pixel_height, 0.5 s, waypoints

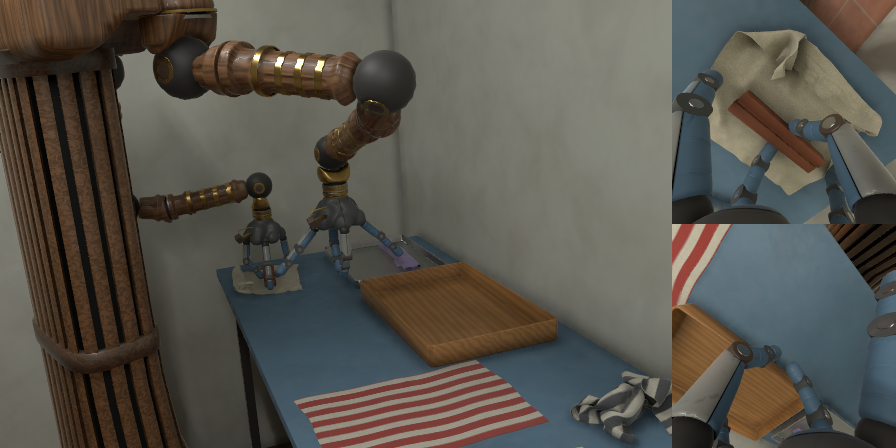R -30 536 1572, 0 100 0, -25 0 97, 17, tips 0 -18 179, 146 0 157, 0 18 179, -146 0 157. L -271 700 2060, 0 100 0, -99 0 -14, 31, tips 0 24 179, 116 0 177, 0 -27 179, -115 0 177. Base. Camera 725, -2 26 97, 100 8 0

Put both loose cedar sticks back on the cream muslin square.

R341267189500500500500t500500500i500500500m500500500r499500500 L268273021500500500486t500491496i500500500m500512495r499500500 B500500500
